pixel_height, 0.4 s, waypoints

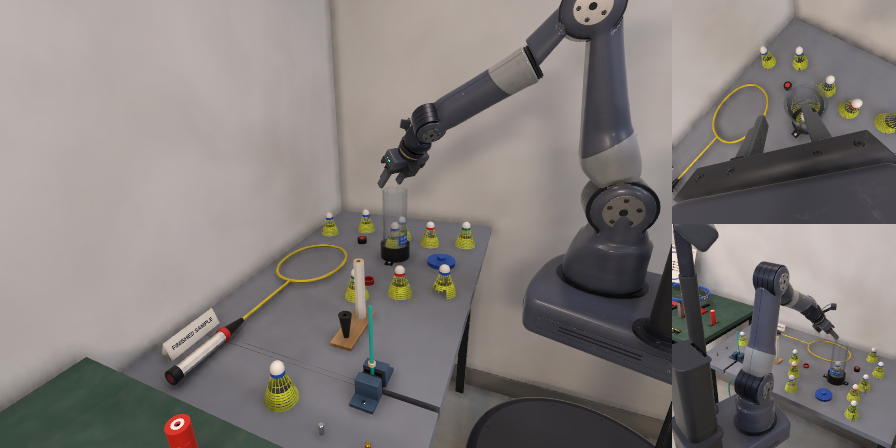R 136 272 996, -31 75 59, 88 0 47, 50. Base. Camera 526, -2 36 93, 100 6 0

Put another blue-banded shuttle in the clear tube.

R369195259501490500500 B500500500
